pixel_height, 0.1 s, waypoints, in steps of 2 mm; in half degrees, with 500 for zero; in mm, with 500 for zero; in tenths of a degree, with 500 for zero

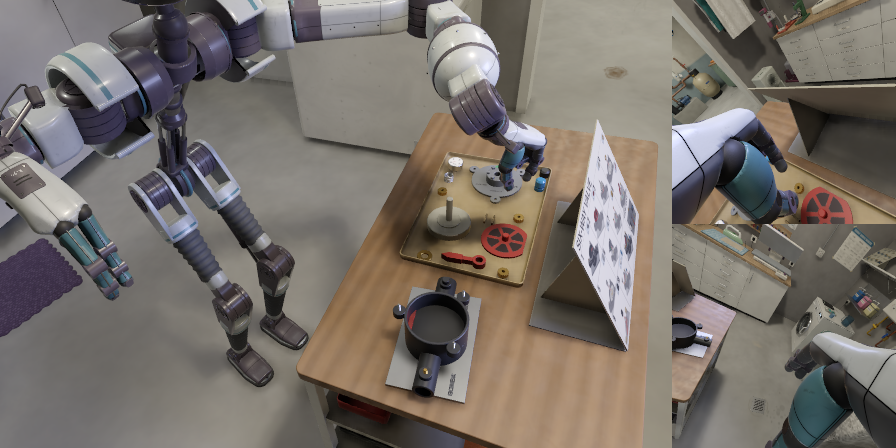R -408 502 491, 0 100 0, 77 0 -64, 119, tips 21 -14 152, 30 130 154, 6 130 155. L 315 784 902, 0 100 0, -87 0 -50, 16, tips 21 -33 153, 23 -84 155, 8 -54 93. Base. Camera 1795, -8 69 72, 99 12 0

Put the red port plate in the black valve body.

R089257647500500500500 L509184491500500501501t500500500i500500500m500500500 B501500500
